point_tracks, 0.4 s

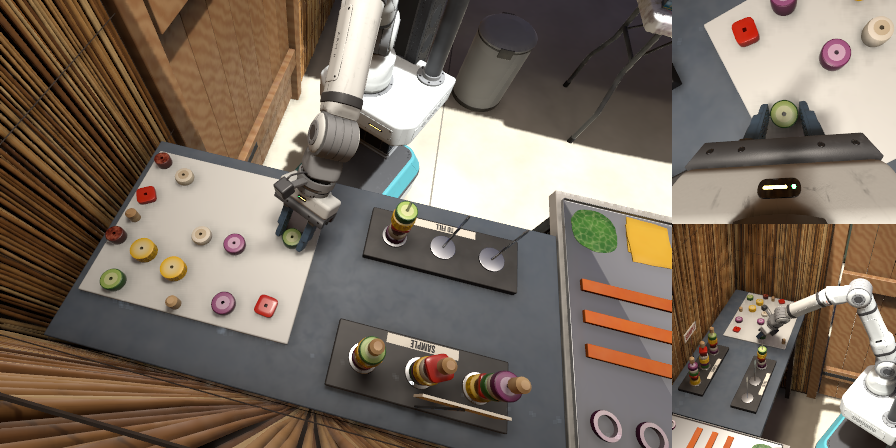R -88 26 693, -38 75 55, -79 -57 23, 43. Camera 665, 6 -45 -89
0: (311.1, 187.4, 0.628)
1: (302.7, 245.4, 0.686)
2: (278.6, 227.1, 0.700)

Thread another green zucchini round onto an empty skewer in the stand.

0: (310.9, 188.1, 0.628)
1: (301.4, 244.9, 0.687)
2: (279.6, 228.4, 0.700)
